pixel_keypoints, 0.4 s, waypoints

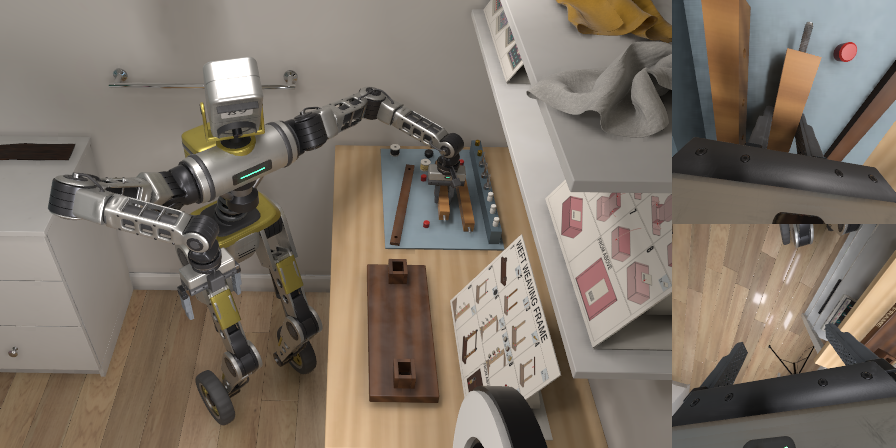R -275 172 1500, 0 73 68, 80 -41 44, 110. L 340 -79 2127, -1 74 68, -100 -5 4, 30. Base. Camera 1437, 0 -73 -68

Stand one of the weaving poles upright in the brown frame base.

R371558500 L611400475599448473613448474
